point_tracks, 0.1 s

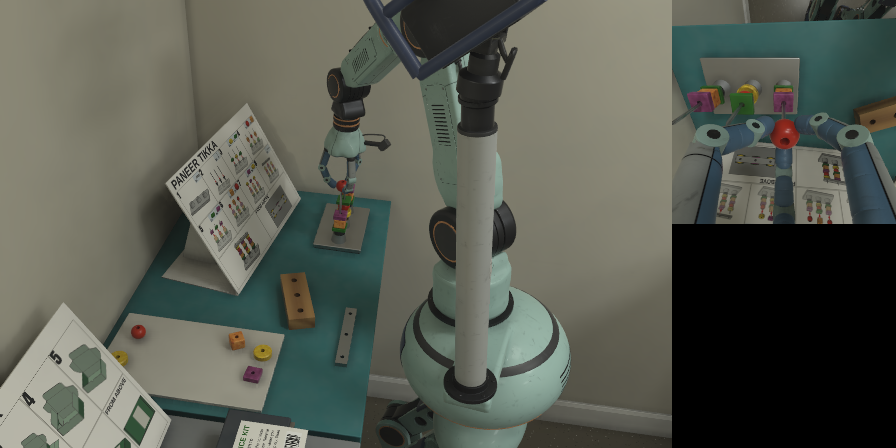R 16 -95 1521, -4 82 58, -64 42 -65, 24, tips 0 -19 146, 17 10 146, -18 10 146. Base. Camera 978, 4 -82 -58
0: (344.4, 137.2, 1.451)
1: (347.5, 179.2, 1.535)
2: (335.8, 186.2, 1.506)
3: (0.000, -0.019, 0.146)
4: (0.017, 0.010, 0.146)
5: (-0.018, 0.010, 0.146)
base: (0.000, 0.000, 0.000)

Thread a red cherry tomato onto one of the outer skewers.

0: (344.2, 140.4, 1.456)
1: (345.3, 183.2, 1.534)
2: (337.6, 187.9, 1.516)
3: (0.000, -0.011, 0.143)
4: (0.007, 0.005, 0.141)
5: (-0.007, 0.005, 0.141)
